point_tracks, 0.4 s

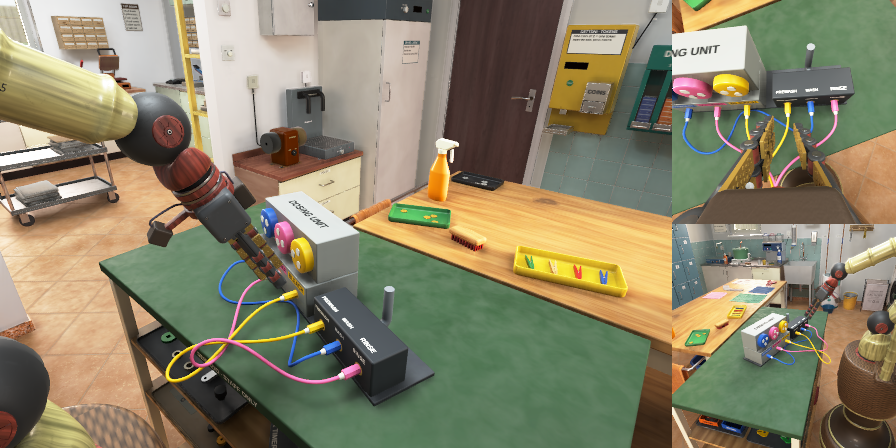R -105 75 627, 37 66 65, 51 44 -74, 28. Base. Camera 531, 1 -90 -43
0: (228.0, 219.9, 0.548)
1: (263.7, 261.7, 0.644)
2: (275.4, 277.7, 0.609)
base: (0.000, 0.000, 0.000)

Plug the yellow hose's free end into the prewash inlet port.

0: (223.6, 213.7, 0.542)
1: (260.4, 256.5, 0.638)
2: (272.1, 272.4, 0.603)
